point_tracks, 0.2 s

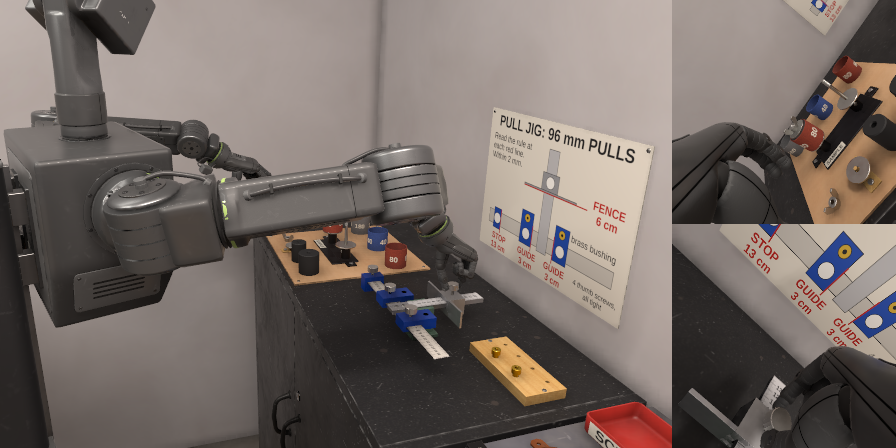R 225 115 1116, -2 95 31, 95 -7 29, 9, tips 12 24 105, 15 52 105, 6 38 58, -8 34 53, -17 34 47. L -204 -78 1443, 17 80 57, -94 30 -14, 53, tips 12 -6 104, 20 -72 105, 5 -72 106, -8 -34 56, -18 -33 50. Base. Camera 561, 2 -95 -33
0: (457.6, 223.7, 1.079)
1: (445.4, 283.7, 1.112)
2: (458.8, 282.2, 1.121)
3: (0.012, 0.024, 0.105)
4: (0.015, 0.052, 0.105)
5: (0.006, 0.038, 0.058)
6: (-0.008, 0.034, 0.053)
7: (-0.017, 0.034, 0.047)
10: (240.0, 149.5, 1.374)
11: (238.8, 196.0, 1.438)
12: (267.2, 187.3, 1.448)
13: (0.012, -0.006, 0.104)
14: (0.020, -0.072, 0.105)
15: (0.005, -0.072, 0.106)
16: (-0.008, -0.034, 0.056)
17: (-0.018, -0.033, 0.050)
base: (0.000, 0.000, 0.000)

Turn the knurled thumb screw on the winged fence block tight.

0: (457.6, 223.7, 1.079)
1: (445.4, 283.8, 1.112)
2: (458.8, 282.2, 1.120)
3: (0.014, 0.022, 0.105)
4: (0.012, 0.055, 0.105)
5: (0.006, 0.038, 0.057)
10: (240.0, 149.5, 1.374)
11: (238.7, 196.0, 1.438)
12: (267.2, 187.2, 1.448)
